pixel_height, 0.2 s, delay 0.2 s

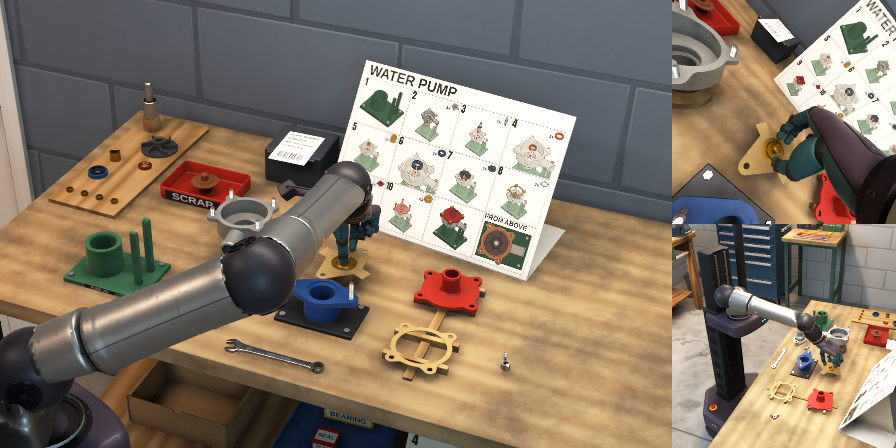R 36 1129 1603, 0 100 0, 16 0 99, 28, tips 15 26 124, 24 68 125, 6 68 125, -10 40 66, -22 39 60. Base. Camera 1187, 1 56 83, 100 -2 0

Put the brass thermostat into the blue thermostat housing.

R345254048500500500501t500500500i500500500m501500500r500500500l500500500 B500500500
